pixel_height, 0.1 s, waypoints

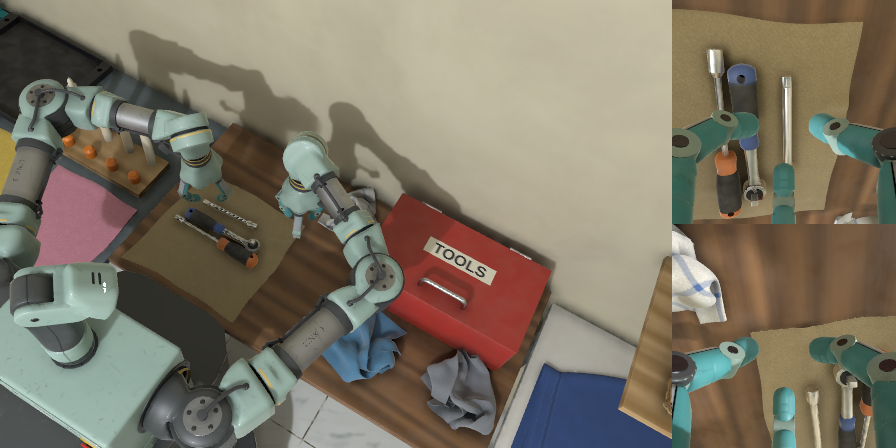R 32 1137 696, 0 100 0, -92 0 -40, 44, tips 0 -30 147, 26 15 147, -26 15 147. L -177 1139 761, 6 99 10, -4 -10 99, 44, tips 0 30 146, 26 -15 147, -26 -15 147. Base. Camera 1232, 9 85 52, 99 -10 0

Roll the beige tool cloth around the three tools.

R295216083500503500499t500500500i500500500m500500500 L207183076497495501500t500500500i500500499m500500500 B501500500
